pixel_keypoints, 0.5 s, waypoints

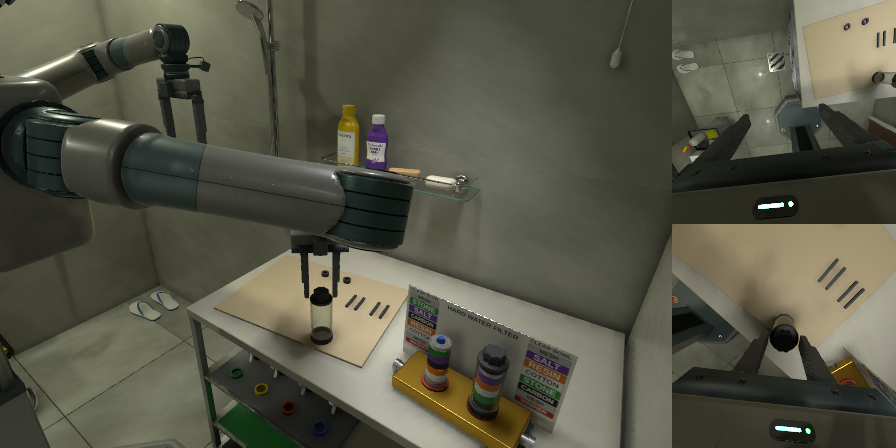R -37 163 929, 0 91 41, 100 -2 5, 56. L -421 -234 1081, -1 91 41, 82 24 -52, 128. Base. Camera 678, 1 -91 -41

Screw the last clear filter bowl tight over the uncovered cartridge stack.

R483530498474596498494595497 L344309500368380500335370500 B500500500
